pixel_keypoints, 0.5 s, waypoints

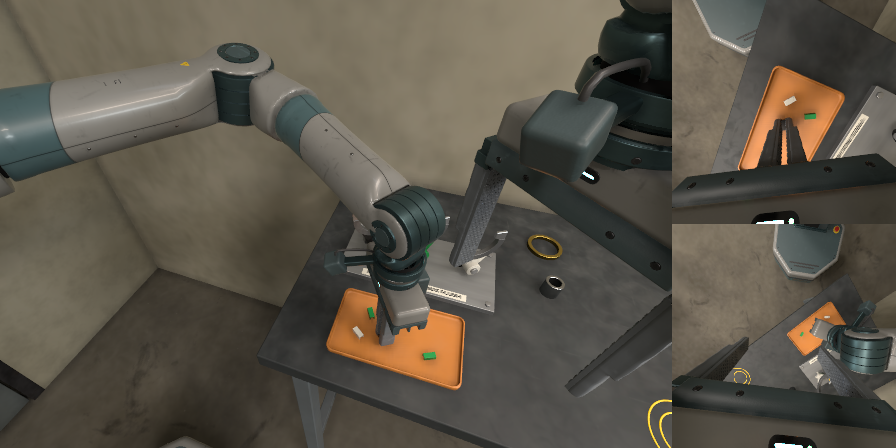R 159 73 302, 0 72 69, -43 -62 65, 128. L 83 185 577, 1 72 69, -22 -67 71, 8. Camera 552, 0 -72 -69

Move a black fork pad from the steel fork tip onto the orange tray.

R745467500 L555599497544645506551678489
